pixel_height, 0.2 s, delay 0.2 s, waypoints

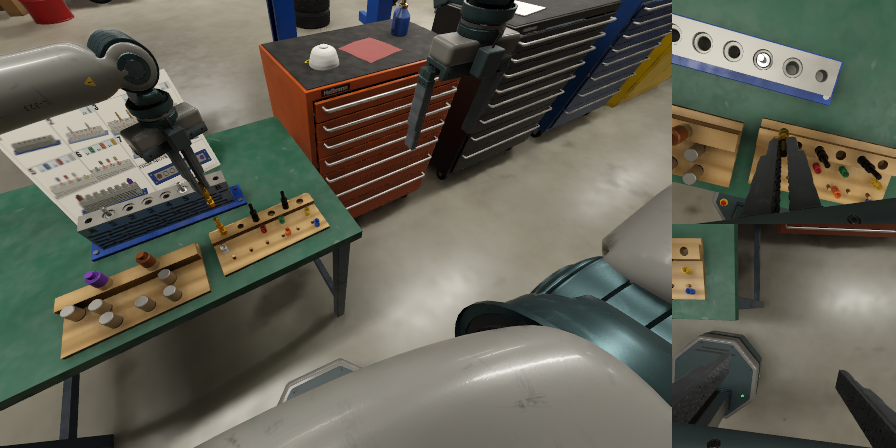R 211 297 447, 0 100 0, 92 0 39, 128. L -317 418 422, 0 100 0, 61 0 79, 8. Base. Camera 585, 0 80 59, 100 0 0

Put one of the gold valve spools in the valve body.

R440132287500500500500 L157172181500500500492 B500500500
